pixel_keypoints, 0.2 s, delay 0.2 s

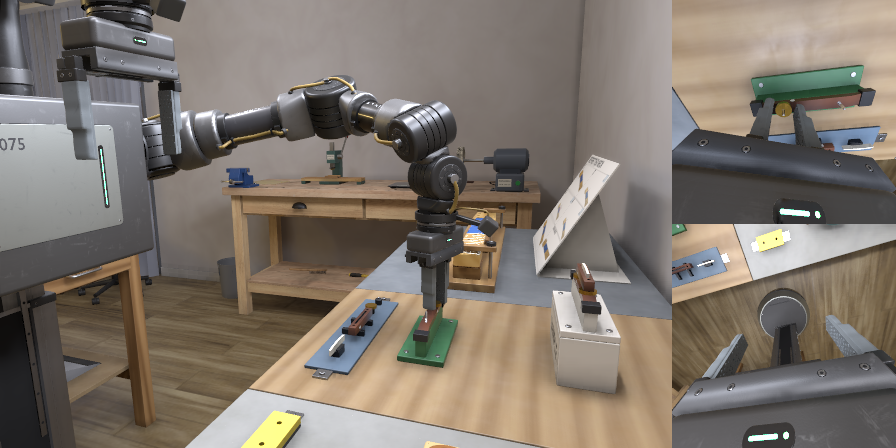R -223 -86 512, 3 98 19, -38 18 -91, 110. L 169 128 795, 3 98 19, -66 16 -73, 29. Base. Camera 339, -3 -98 -19

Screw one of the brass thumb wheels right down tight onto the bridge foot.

R286210500 L598507500599617493596602507 B500500500
